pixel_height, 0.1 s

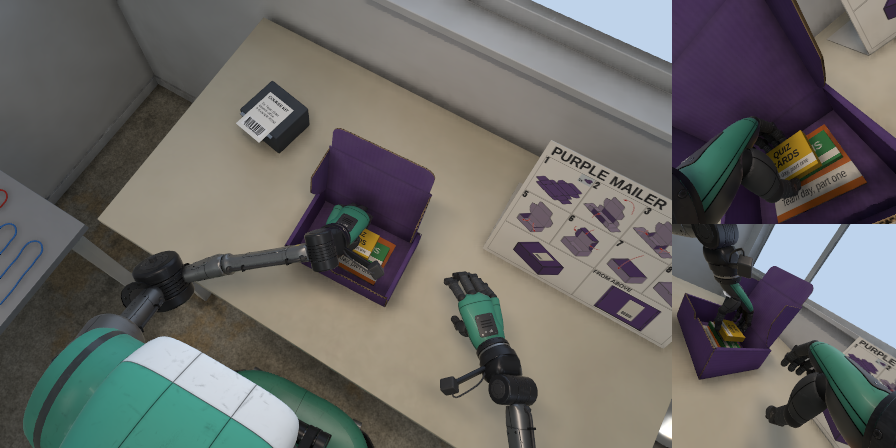R 221 1089 250, -18 86 47, -14 -50 86, 64, tips 15 7 124, 21 86 126, 4 86 125, -12 86 122, -27 89 109. L 30 1140 401, 1 100 3, -48 3 -88, 53, tips 15 -12 124, 21 -80 125, 5 -81 125, -12 -81 122, -27 -77 109. Base. Camera 1197, -1 93 36, 100 1 0

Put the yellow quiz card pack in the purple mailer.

R452300109500500500499t500500500i500499500r500500500 L354239045500500500485t501480497i500511499m500506499r500503500l500500500 B500500500
